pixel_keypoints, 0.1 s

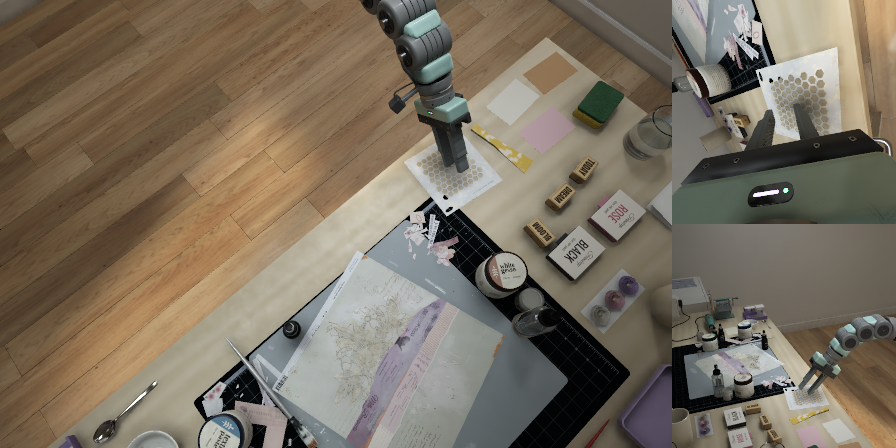R 250 -129 911, 37 76 54, -40 -39 83, 34. Base. Camera 861, -3 -33 -94

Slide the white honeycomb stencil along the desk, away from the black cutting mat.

R603334511625415511609405510
